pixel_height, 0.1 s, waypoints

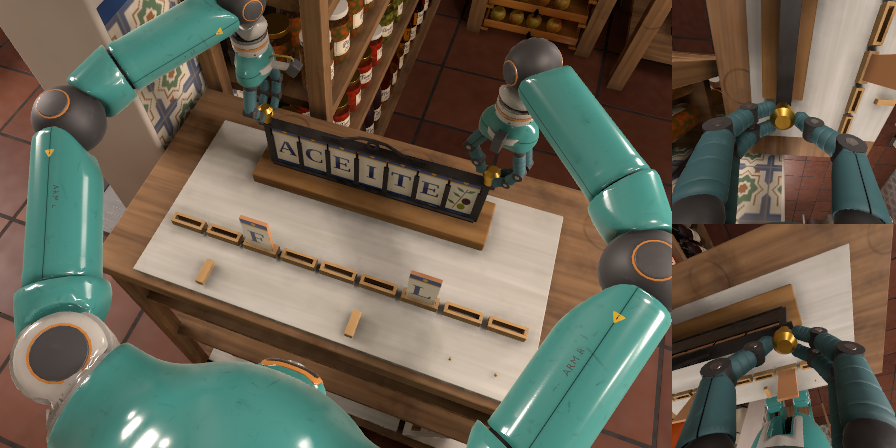R 246 742 531, 0 100 0, 81 0 -58, 18, tips 0 -19 145, 12 16 146, -12 15 146. L -151 742 680, 0 100 0, -33 0 -94, 18, tips 0 18 145, 12 -17 147, -12 -16 146. Base. Camera 941, -2 86 50, 100 2 0

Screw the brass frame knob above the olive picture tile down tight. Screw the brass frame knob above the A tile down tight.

R492170200500544500486t500525488i500482492m500482492 L263108199500544500485t500476489i500519492m500517493 B499500500
